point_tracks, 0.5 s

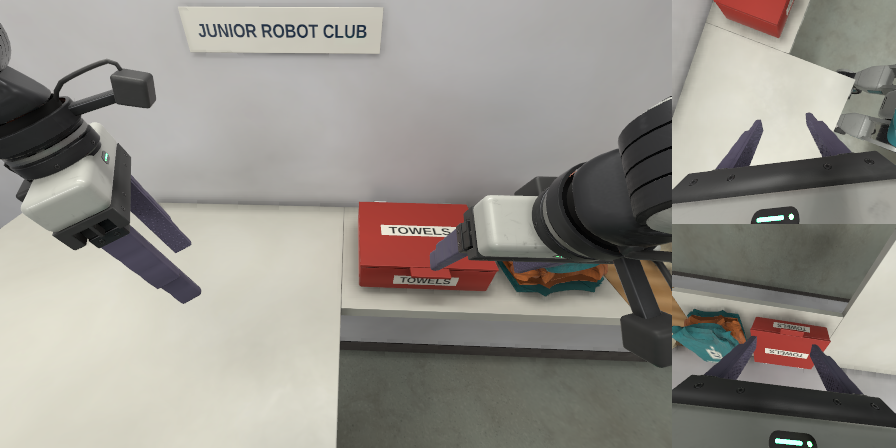R 190 50 386, 2 31 95, -100 -2 3, 100. L -194 51 367, 22 66 72, 46 58 -67, 80. Base. Head 0 40. Camera 1248, 0 -76 -64
0: (535.0, 236.7, 0.272)
1: (524.3, 261.7, 0.384)
2: (432.4, 259.1, 0.388)
10: (105.6, 194.4, 0.281)
11: (185.5, 293.0, 0.334)
12: (176.8, 238.9, 0.401)
base: (0.000, 0.000, 0.000)
head: (-0.001, 0.701)

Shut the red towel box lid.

done
